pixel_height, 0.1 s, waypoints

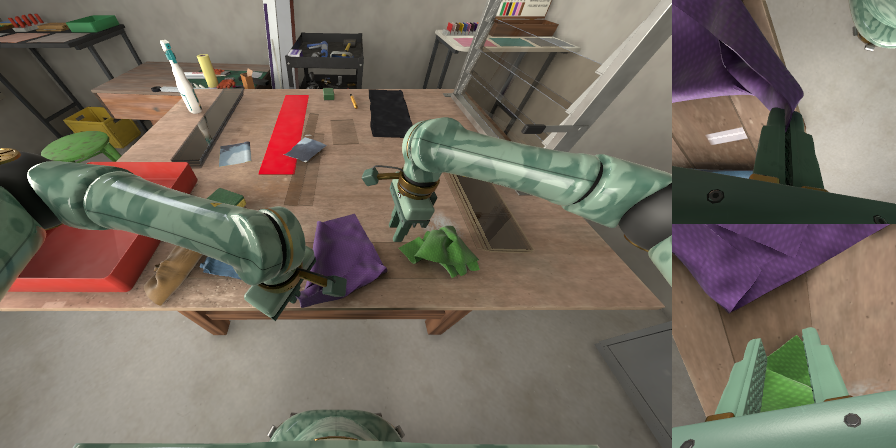R 136 404 322, -7 100 -1, -7 1 100, 30. L -82 418 176, -1 99 13, -51 11 -86, 2. Base. Head 0 50. Camera 497, 0 77 64, 100 0 0

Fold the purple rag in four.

R391234084499491498497 L292294078500500500498 B500500500 E504501
